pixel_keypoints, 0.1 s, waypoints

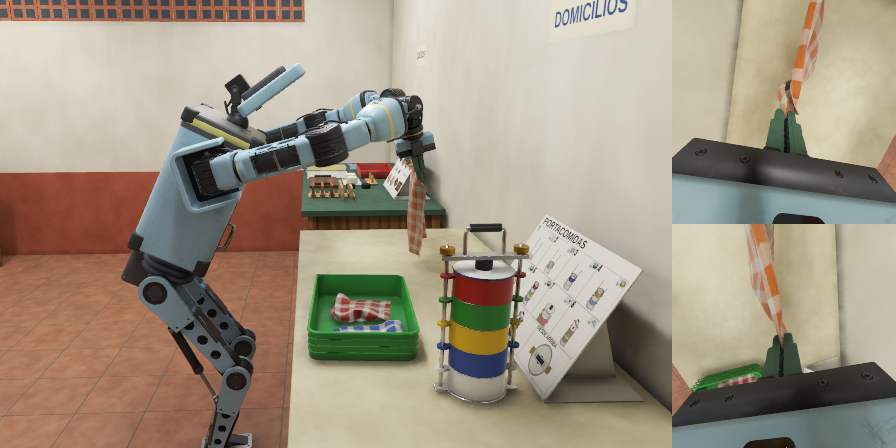R 257 -147 1608, 25 90 35, 96 -26 -1, 2. L 246 -219 1786, 27 96 5, -96 27 1, 3. Base. Camera 580, 0 -97 -25

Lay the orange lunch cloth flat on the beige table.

R568362504572421504582416504 L555353503561406497571402499 B500500500
